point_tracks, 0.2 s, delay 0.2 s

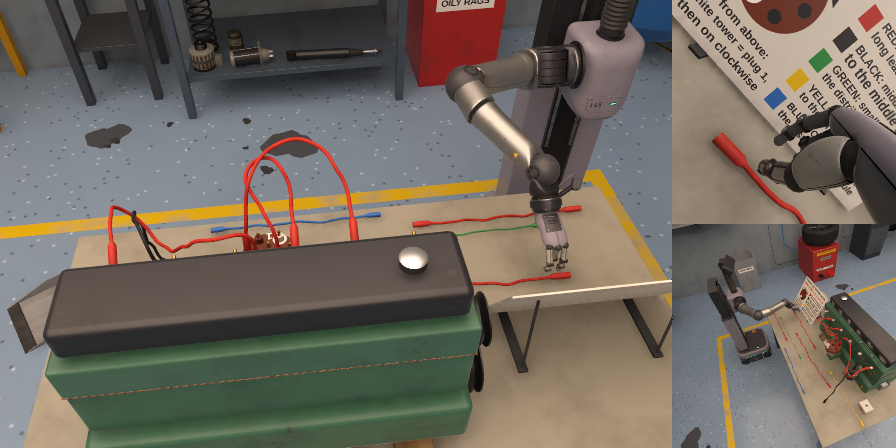R 479 74 1340, 9 69 71, 13 70 -70, 3, tips 17 32 105, 18 66 106, 4 29 64, -11 66 102. Base. Camera 1102, -4 -69 -72
0: (560.5, 218.7, 1.254)
1: (549.0, 252.8, 1.348)
2: (552.8, 260.3, 1.332)
3: (0.017, 0.032, 0.105)
4: (0.018, 0.066, 0.106)
5: (0.004, 0.029, 0.064)
6: (-0.011, 0.066, 0.102)
base: (0.000, 0.000, 0.000)

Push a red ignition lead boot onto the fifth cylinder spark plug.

0: (562.4, 227.8, 1.255)
1: (551.7, 260.5, 1.350)
2: (555.1, 268.3, 1.334)
3: (0.017, 0.033, 0.105)
5: (0.004, 0.029, 0.065)
